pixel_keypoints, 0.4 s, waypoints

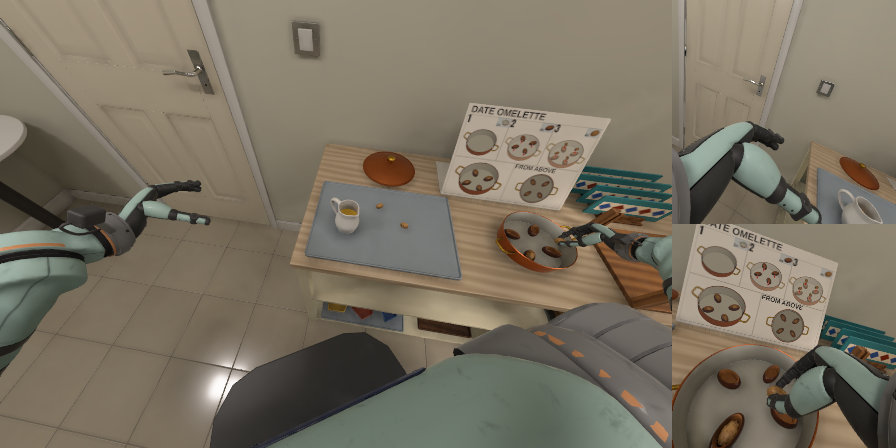R 642 45 632, -43 32 85, 50 -69 52, 4, tips 13 28 104, 13 51 105, 6 38 53. L -251 -40 411, 77 -7 63, 48 70 -52, 81, tips 13 10 103, 18 -89 104, 3 -89 105. Base. Camera 605, 3 -58 -81

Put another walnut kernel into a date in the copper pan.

R796508516731529520732523512t501511496i502488496m500499501 L271467500368494500359441500 B500500500
